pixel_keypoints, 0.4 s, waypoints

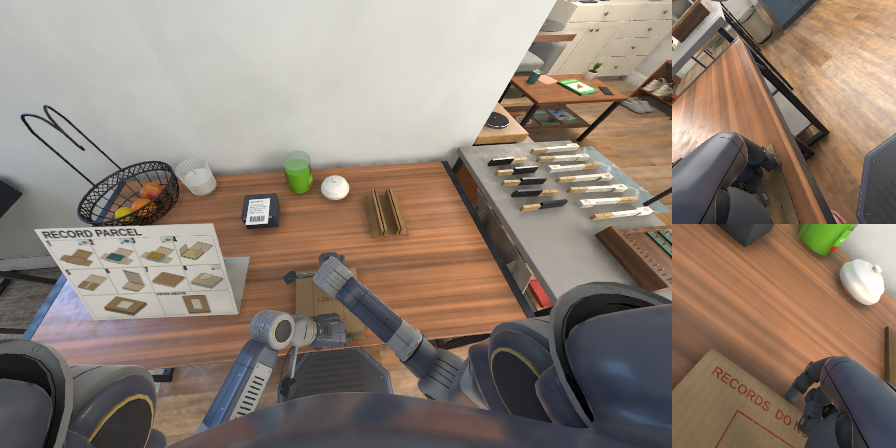R -29 170 714, 1 67 74, -8 -74 67, 41, tips 15 8 118, 15 86 120, 6 43 74, -10 40 66, -22 39 59. L -13 324 617, -1 54 84, -100 7 -5, 68, tips 15 11 123, 15 -100 126, 6 -44 74, -10 -40 67, -21 -39 60. Base. Camera 711, 0 -57 -82

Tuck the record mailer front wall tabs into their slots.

R489544496491591492489561501t501498500i500500500m500500500r500500501l500500500 L494670484480679488509674487t500500500i500496499m500500500r500500500l500500500 B501500500
